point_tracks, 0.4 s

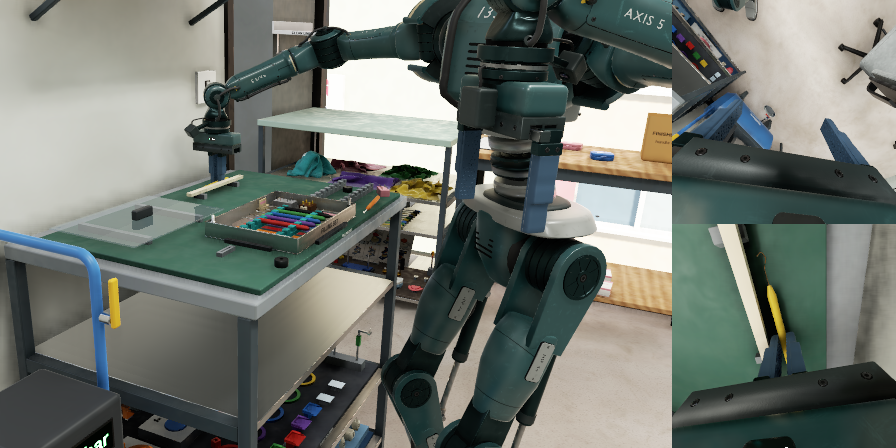R -298 -111 1580, -4 96 29, -94 -14 32, 9. L 162 -22 631, -4 95 30, 34 30 -89, 110. Base. Camera 1251, 4 -95 -30
0: (216.0, 131.2, 1.545)
1: (221.7, 179.5, 1.575)
2: (211.7, 178.2, 1.585)
10: (510.9, 79.3, 0.595)
11: (536.2, 220.2, 0.573)
12: (462.1, 185.5, 0.689)
base: (0.000, 0.000, 0.000)

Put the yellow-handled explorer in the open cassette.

0: (217.4, 111.0, 1.515)
1: (221.3, 160.5, 1.546)
2: (214.5, 159.5, 1.554)
10: (511.2, 79.2, 0.595)
11: (536.4, 220.2, 0.573)
12: (462.3, 185.5, 0.689)
